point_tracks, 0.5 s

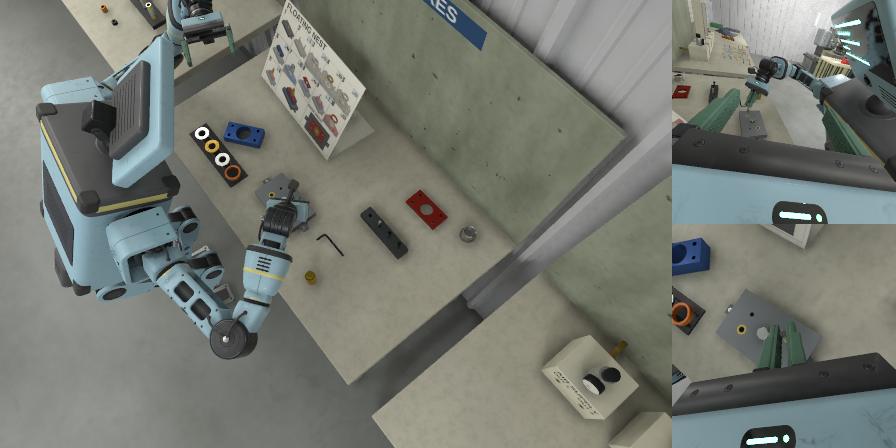R -122 -72 1420, 11 -33 94, 99 11 -8, 8. L -340 -457 1302, 27 92 -29, -96 26 -9, 110. Base. Camera 1390, -4 -36 -93
0: (285.3, 211.1, 1.308)
1: (289.1, 198.3, 1.421)
2: (298.5, 199.3, 1.419)
10: (201.8, 20.1, 1.337)
11: (186.6, 60.5, 1.297)
12: (233.6, 49.7, 1.308)
base: (0.000, 0.000, 0.000)

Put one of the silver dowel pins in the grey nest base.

0: (286.3, 213.5, 1.325)
1: (291.4, 200.9, 1.438)
2: (297.9, 201.6, 1.437)
10: (201.7, 20.1, 1.337)
11: (186.5, 60.5, 1.297)
12: (233.5, 49.7, 1.308)
